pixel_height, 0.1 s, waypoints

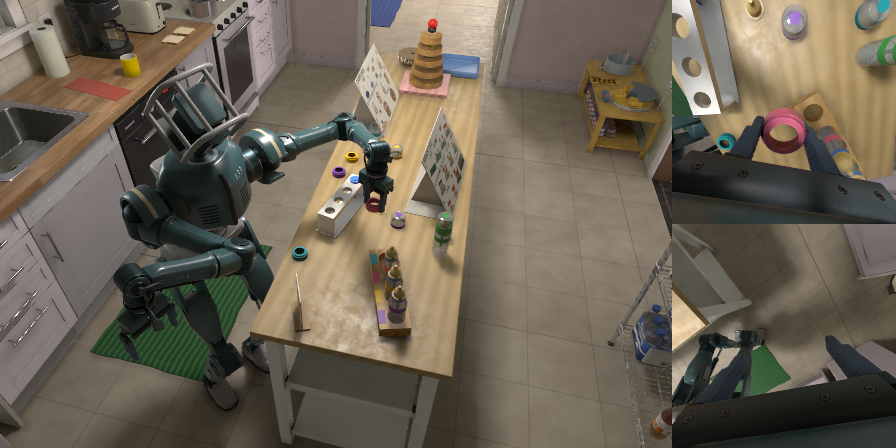R -446 1044 735, 0 100 -1, -57 -1 -82, 110. L 125 1085 1293, -1 100 0, 71 1 -70, 55. Base. Camera 1297, 0 67 74, 100 0 0

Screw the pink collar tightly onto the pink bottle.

R153337254500502500500 L383218212499500499489 B500500500
